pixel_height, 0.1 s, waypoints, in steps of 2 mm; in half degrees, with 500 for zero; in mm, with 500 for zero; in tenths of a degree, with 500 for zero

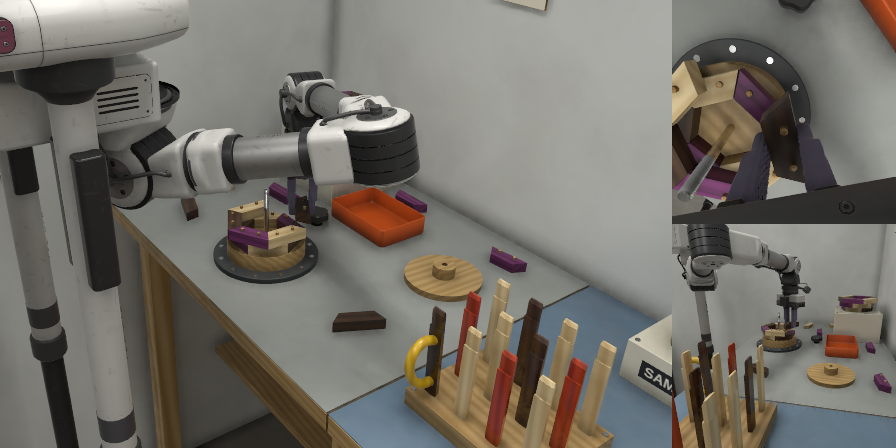R -34 623 1230, -1 100 0, 99 1 12, 25. Base. Camera 1587, 2 47 88, 100 -5 0

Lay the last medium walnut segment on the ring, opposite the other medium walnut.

R301207480500500500475 B500500500
